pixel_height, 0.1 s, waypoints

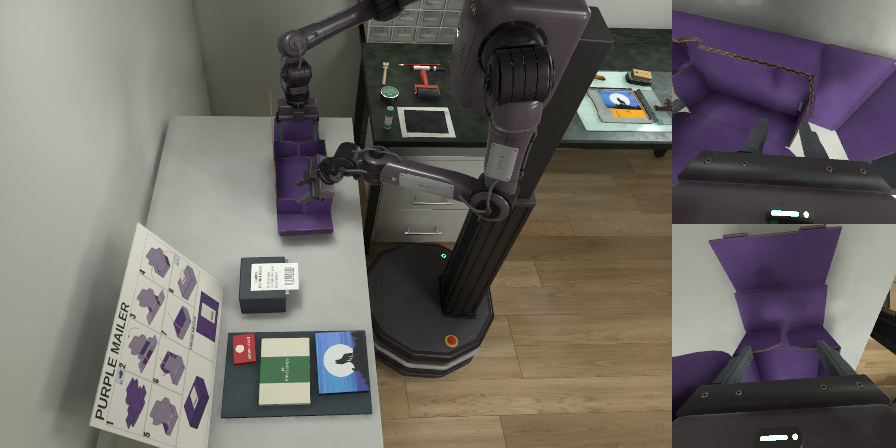R -55 1077 1159, 2 99 -15, 99 0 12, 92. L -37 1080 945, -55 81 18, 11 28 -95, 45. Base. Camera 1157, 4 79 61, 100 -5 0

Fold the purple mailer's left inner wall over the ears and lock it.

R298139070499500500501 L300193068489499498501 B500499500
